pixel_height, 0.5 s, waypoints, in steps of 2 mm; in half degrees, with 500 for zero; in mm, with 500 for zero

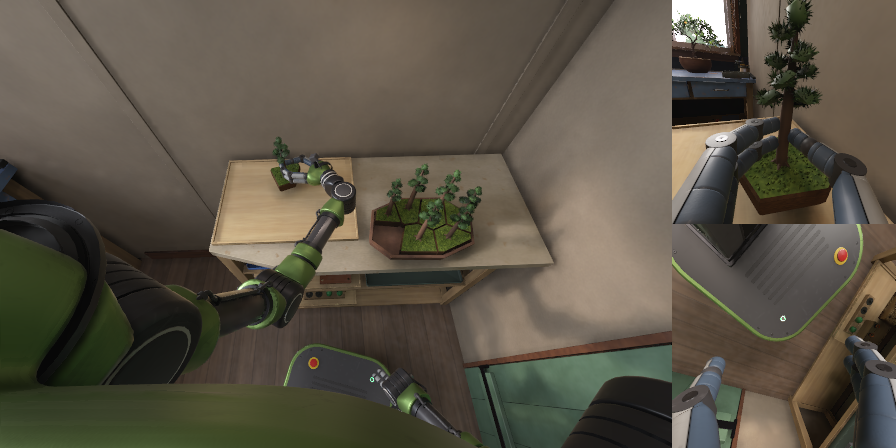R 188 1099 -28, -12 98 16, -57 -20 79, 126, tips 0 -75 146, 12 74 147, -12 74 147. L -162 657 609, -94 7 34, 35 0 94, 7, tips 0 12 145, 12 -12 146, -12 -12 147. Camera 1626, 0 86 51, 100 0 0

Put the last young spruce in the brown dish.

R389392263500500500500t500500500i500500500m500500500 L305186495503568501493t500484493i500513494m500514495
